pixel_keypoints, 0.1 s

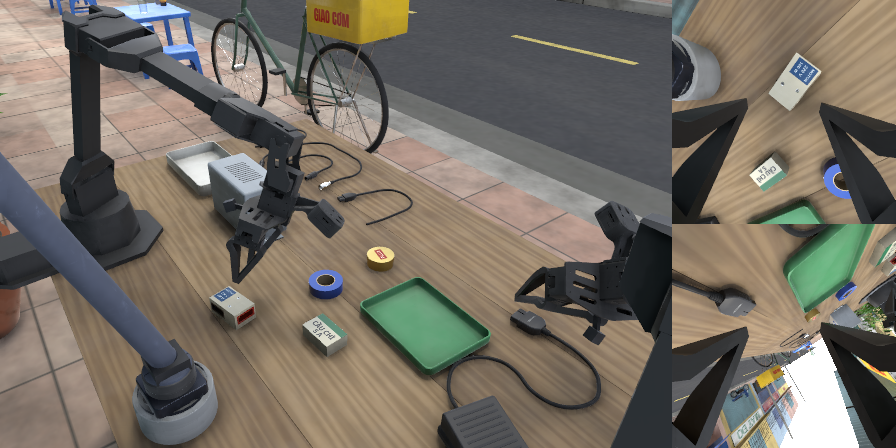R 283 106 731, -49 19 85, -86 -27 -43, 66. L -135 67 797, -33 89 32, 15 -29 95, 66. Camera 577, -1 -84 -54

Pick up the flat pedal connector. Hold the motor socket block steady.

R780597523721613521680613517 L431478481423558498396596505
